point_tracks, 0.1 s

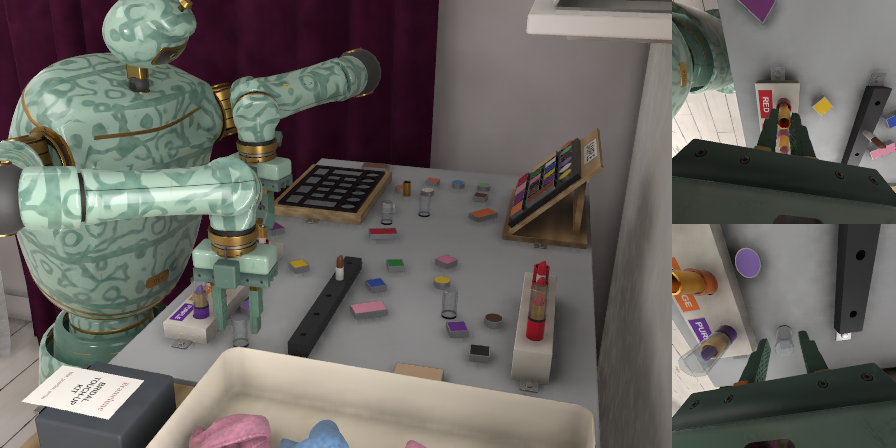R -143 144 1074, 0 92 39, 98 8 -20, 41. L -134 -4 1316, 1 92 39, 87 18 -47, 17. Base. Camera 590, 0 -92 -39
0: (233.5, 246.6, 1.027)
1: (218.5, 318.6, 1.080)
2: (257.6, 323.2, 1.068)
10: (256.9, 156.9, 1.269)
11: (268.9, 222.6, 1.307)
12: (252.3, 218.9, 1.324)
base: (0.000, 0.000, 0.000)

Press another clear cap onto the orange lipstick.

0: (233.8, 247.0, 1.027)
1: (231.6, 320.5, 1.076)
2: (244.9, 322.0, 1.072)
10: (256.9, 156.7, 1.269)
11: (267.6, 222.1, 1.308)
12: (253.7, 219.0, 1.323)
